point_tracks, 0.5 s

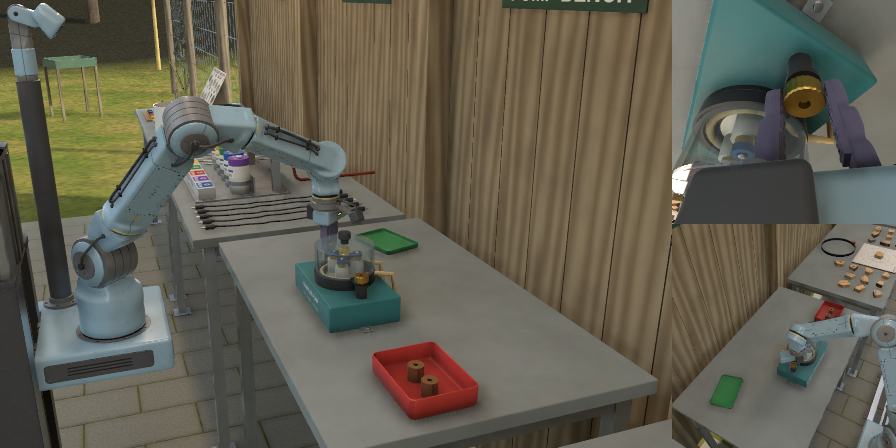R -22 46 1608, 1 95 32, 47 -28 84, 29. Base. Camera 671, -1 -95 -32
0: (324.8, 193.2, 1.570)
1: (320.3, 246.2, 1.588)
2: (330.4, 239.7, 1.629)
base: (0.000, 0.000, 0.000)

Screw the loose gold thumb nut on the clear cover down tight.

0: (322.9, 193.2, 1.574)
1: (316.9, 244.8, 1.599)
2: (330.2, 240.8, 1.624)
